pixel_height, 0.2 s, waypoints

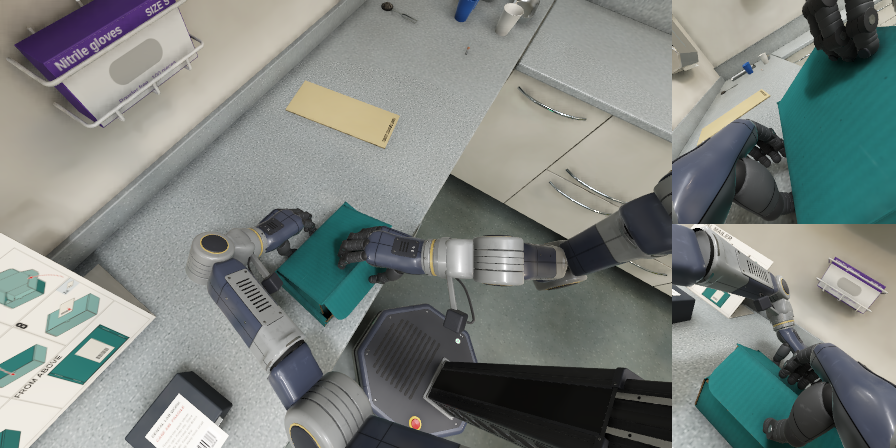R 79 554 148, -38 93 -3, -86 -34 37, 53, tips 15 13 125, 21 81 126, 4 80 125, -13 80 122, -28 83 109. L -38 652 241, 30 95 8, -58 25 -78, 44, tips 15 -18 125, 21 -76 126, 4 -76 125, -13 -77 121, -27 -79 109. Base. Camera 694, 6 91 40, 100 -6 0

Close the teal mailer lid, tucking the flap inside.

R350263133500500500498t500500499i500499500r500500500l500499500 L301240042t502500499i500501500m500498500r500500500l500499500 B500500500
